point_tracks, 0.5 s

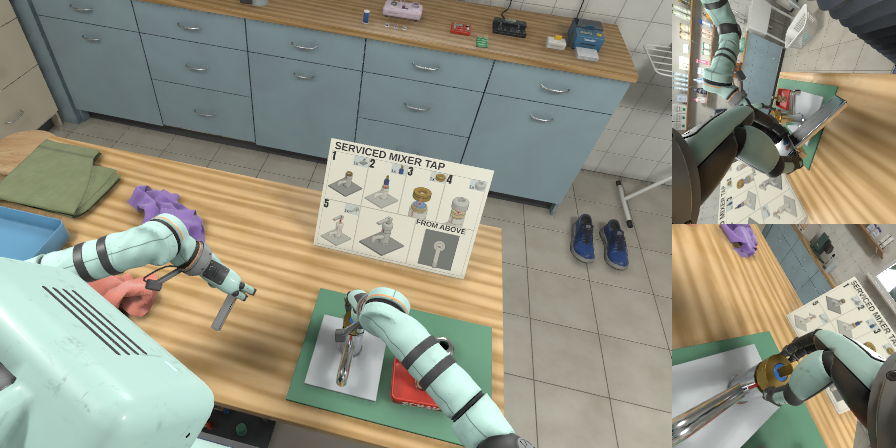R 39 206 989, -6 68 73, -22 -72 66, 42, tips 11 12 104, 19 66 106, 3 66 105. L -197 135 935, 14 35 93, -89 -38 27, 21, tips 13 -20 105, 18 -53 106, 3 -54 105. Base. Camera 1001, 6 -67 -74
0: (359.2, 286.8, 0.902)
1: (357.1, 332.1, 0.969)
2: (349.9, 307.3, 1.009)
3: (0.011, 0.012, 0.104)
4: (0.019, 0.066, 0.106)
5: (0.003, 0.066, 0.105)
10: (214.6, 275.4, 0.823)
11: (229.0, 285.6, 0.940)
12: (245.6, 293.9, 0.929)
13: (0.013, -0.020, 0.105)
14: (0.018, -0.053, 0.106)
15: (0.003, -0.054, 0.105)
base: (0.000, 0.000, 0.000)

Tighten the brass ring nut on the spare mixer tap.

0: (358.7, 285.9, 0.903)
1: (344.9, 324.0, 0.980)
2: (361.1, 312.2, 1.002)
3: (0.016, 0.034, 0.100)
4: (0.017, 0.054, 0.104)
5: (0.004, 0.059, 0.104)
10: (214.2, 275.2, 0.823)
11: (231.7, 287.0, 0.938)
12: (242.1, 292.2, 0.931)
13: (0.015, -0.041, 0.098)
14: (0.017, -0.038, 0.100)
15: (0.003, -0.048, 0.103)
